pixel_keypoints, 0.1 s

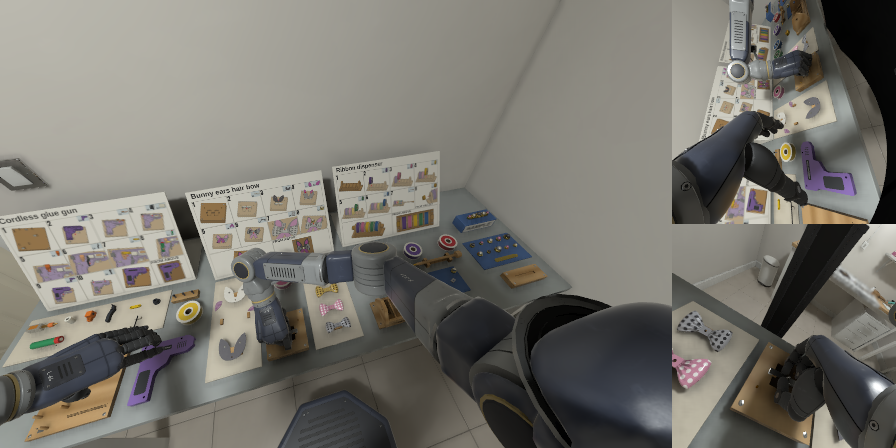R -132 308 625, 15 66 74, 28 69 -67, 0, tips 18 36 106, 19 56 108, 7 45 63, -10 43 55, -22 42 50. L -413 281 434, -24 50 83, -75 45 -48, 96, tips 15 12 123, 21 -106 124, 4 -106 125, -13 -107 122, -28 -104 102. Base. Camera 688, 0 -69 -73

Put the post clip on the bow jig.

R437642501452659501453669501t501506497i501494497m500500500r500500500l500500500 L243720500t500500500 B500500500
